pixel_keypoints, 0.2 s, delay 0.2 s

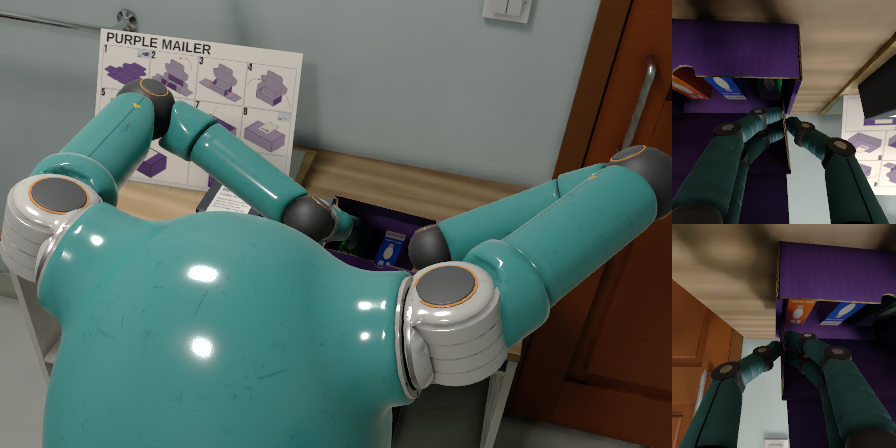R 182 41 1335, 18 1 98, -97 -14 18, 0, tips 0 -9 145, 12 7 147, -12 5 146. L 3 -2 1373, 19 1 98, -94 -28 19, 0, tips 0 9 146, 12 -9 148, -12 -6 147. Base. Camera 995, 4 -76 -64

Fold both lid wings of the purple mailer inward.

R599536501609535501597533501t500506498i500495498m500498499 L487495500491493501511501499t500513499i500488499m500486500 B500500500
